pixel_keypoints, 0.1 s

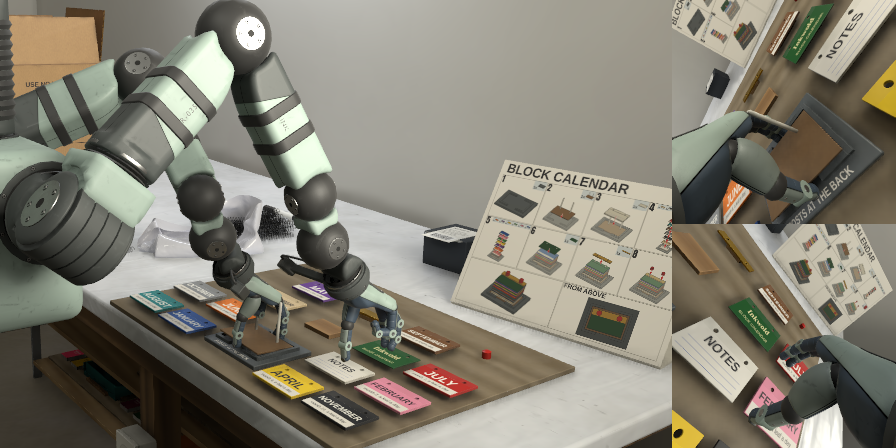R 46 180 1301, -3 97 25, 78 -13 61, 67, tips 13 0 104, 19 79 105, 5 79 105, -8 34 56. L -124 181 1435, -14 94 30, -78 8 -62, 67, tips 13 0 104, 19 -79 105, 5 -79 105, -8 -36 47. Base. Camera 566, 4 -97 -25

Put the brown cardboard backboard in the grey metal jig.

R533565500506694499553673501t500500500i500500500m500500500r500499500 L431563501398674500446660502t500503500i500496500m500497500r500500500 B500500500
